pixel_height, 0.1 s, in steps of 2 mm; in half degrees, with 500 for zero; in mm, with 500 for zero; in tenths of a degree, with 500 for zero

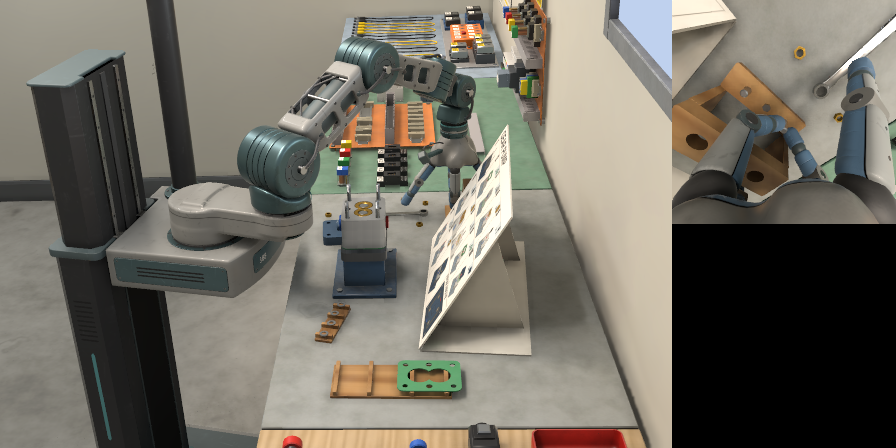R 220 877 1865, 0 100 0, 6 0 100, 5, tips 0 -11 157, 107 0 151, 0 13 157, -108 0 151. Base. Camera 1713, -2 44 90, 100 5 0

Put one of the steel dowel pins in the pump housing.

R452187434500506500495t500510495i497500502m500485492r503500502 B500500500
